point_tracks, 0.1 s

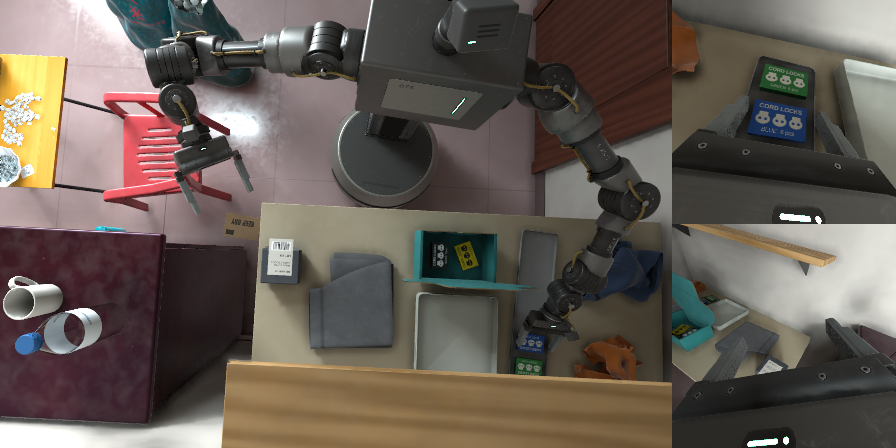R -244 -57 794, 39 91 16, -81 42 -42, 110. L 636 383 1165, -11 85 52, -99 -14 1, 93. Base. Camera 1235, 0 -7 -100
0: (197.6, 144.4, 0.774)
1: (249.5, 185.2, 0.821)
2: (193.5, 208.6, 0.767)
10: (550.6, 316.2, 1.103)
11: (517.1, 340.7, 1.166)
12: (552.6, 345.8, 1.164)
base: (0.000, 0.000, 0.000)

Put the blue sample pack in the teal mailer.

0: (197.7, 144.7, 0.774)
1: (249.7, 185.5, 0.821)
2: (193.6, 208.9, 0.767)
10: (546.5, 315.2, 1.125)
11: (514.0, 339.4, 1.188)
12: (548.8, 344.2, 1.187)
